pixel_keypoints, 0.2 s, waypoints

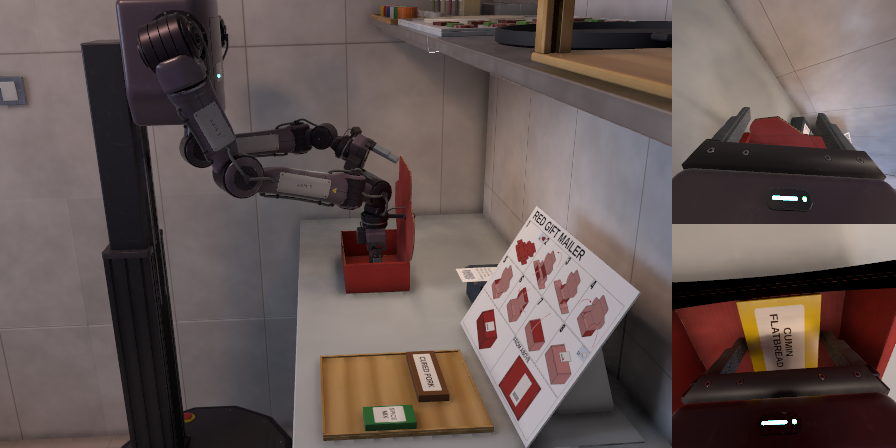R 100 117 1672, 3 94 33, 3 33 -94, 110. L 145 -145 1815, 87 49 -12, 22 -59 -78, 95. Base. Camera 680, -3 -94 -33

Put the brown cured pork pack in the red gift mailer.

R538499499536551499540580499 L514390500 B500500500
